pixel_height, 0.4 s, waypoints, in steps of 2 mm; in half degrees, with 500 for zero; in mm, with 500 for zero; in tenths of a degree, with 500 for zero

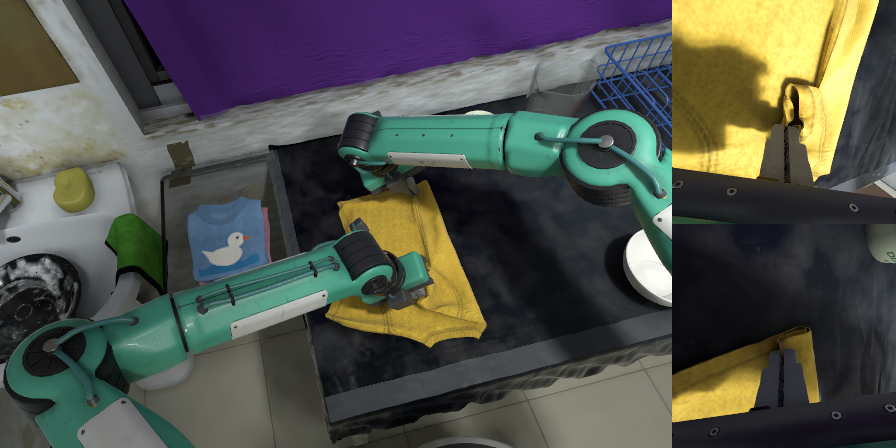R 114 759 550, 49 87 11, 84 -50 19, 2. L 101 749 320, 47 87 16, 86 -49 15, 2. Base. Camera 1536, -5 85 53, 100 6 0

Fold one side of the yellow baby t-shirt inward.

R410189388500500500498 L420289391500500500498 B500500500
